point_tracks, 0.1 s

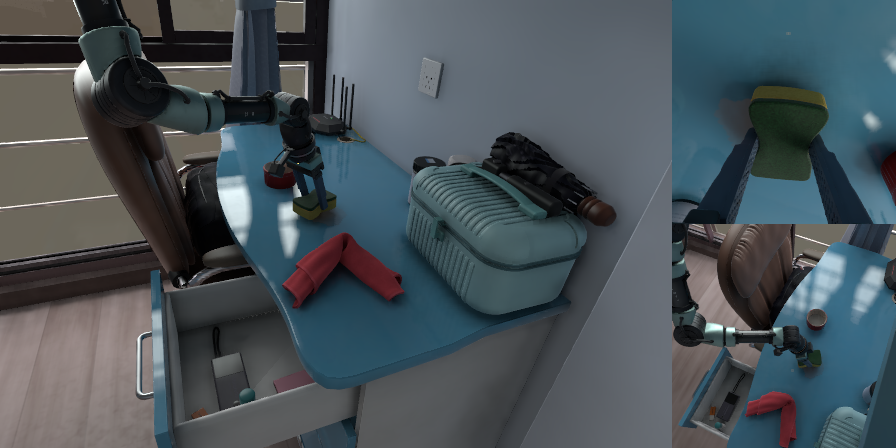R -52 -57 958, 16 69 71, -76 -37 53, 48. Camera 1240, 6 -85 -52
0: (302.6, 158.9, 0.873)
1: (324.0, 204.0, 0.940)
2: (303.3, 194.3, 0.976)

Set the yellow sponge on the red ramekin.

0: (299.9, 140.3, 0.861)
1: (321.4, 187.2, 0.929)
2: (301.1, 178.3, 0.963)
